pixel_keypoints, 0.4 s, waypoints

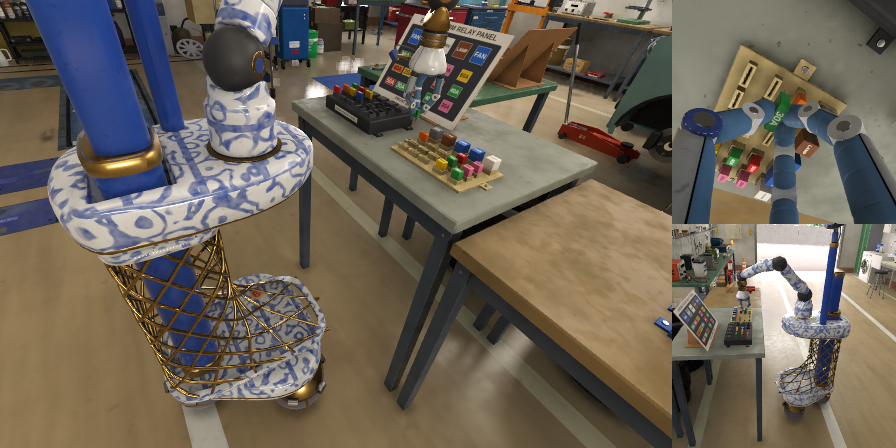R 218 -309 861, -7 77 64, 85 -30 45, 3, tips 0 -16 146, 5 3 145, -5 3 146. Base. Camera 1254, 7 -77 -63

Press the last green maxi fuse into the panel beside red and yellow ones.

R564230553549303542563299555t500526484i470482471m531482470 B500500500
